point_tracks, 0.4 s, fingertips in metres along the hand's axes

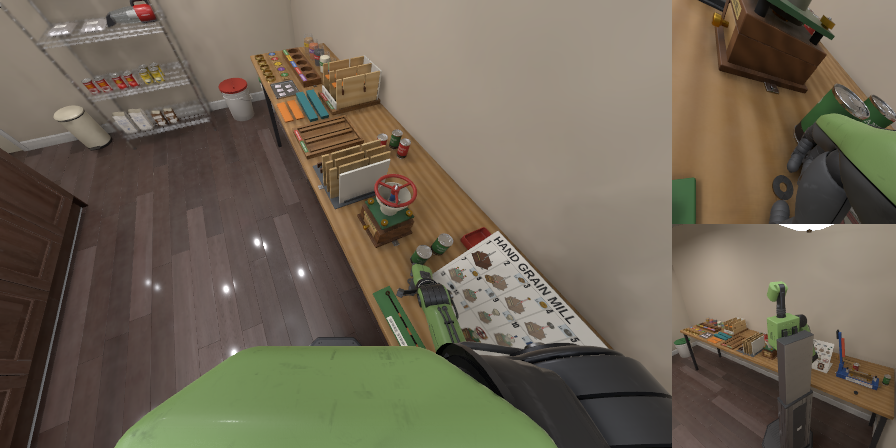R 275 213 820, 0 53 85, 27 -82 51, 20, tips 17 22 106, 17 71 107, 6 43 74, -10 40 66. Base. Head 0 58. Camera 803, 0 -53 -85
0: (420.8, 269.6, 0.718)
1: (409.5, 286.3, 0.810)
2: (410.5, 275.9, 0.831)
3 thumb: (0.017, 0.022, 0.106)
4 index: (0.017, 0.071, 0.107)
5 middle: (0.006, 0.043, 0.074)
6 ring: (-0.010, 0.040, 0.066)
base: (0.000, 0.000, 0.000)
head: (0.000, 1.011)

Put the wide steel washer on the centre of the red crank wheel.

0: (420.3, 269.9, 0.722)
1: (409.4, 285.1, 0.816)
2: (410.1, 277.9, 0.831)
3 thumb: (0.018, 0.032, 0.106)
4 index: (0.018, 0.066, 0.107)
